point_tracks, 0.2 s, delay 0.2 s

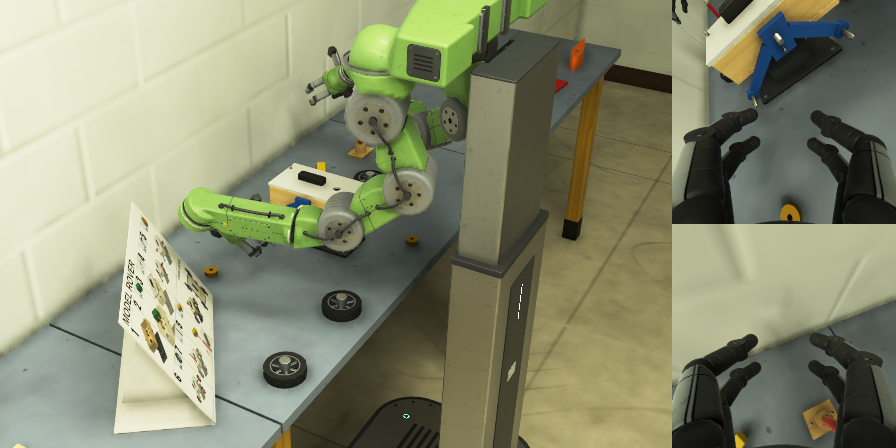R -39 -372 2697, -46 22 86, 79 -32 51, 57, tips 18 -36 146, 18 36 147, -18 37 147, -18 -37 146. L -188 18 2229, 39 19 90, 50 78 -38, 58, tips 18 37 146, 18 -37 146, -18 -37 147, -18 37 146. Base. Camera 1293, 0 -85 -53
0: (341.3, 77.1, 2.594)
1: (310.4, 95.4, 2.678)
2: (332.1, 88.6, 2.717)
3: (0.018, -0.036, 0.146)
4: (0.018, 0.036, 0.147)
5: (-0.018, 0.037, 0.147)
6: (-0.018, -0.037, 0.146)
10: (229.7, 220.9, 2.121)
11: (262.5, 243.8, 2.214)
12: (247.0, 217.6, 2.244)
13: (0.018, 0.037, 0.146)
14: (0.018, -0.037, 0.146)
15: (-0.018, -0.037, 0.147)
16: (-0.018, 0.037, 0.146)
base: (0.000, 0.000, 0.000)

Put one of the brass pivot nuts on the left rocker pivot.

0: (341.4, 77.1, 2.595)
1: (310.5, 95.4, 2.678)
2: (332.2, 88.6, 2.717)
6: (-0.018, -0.036, 0.146)
10: (216.1, 210.9, 2.123)
11: (246.3, 244.7, 2.202)
12: (221.9, 231.2, 2.240)
14: (0.018, -0.037, 0.147)
15: (-0.018, -0.036, 0.147)
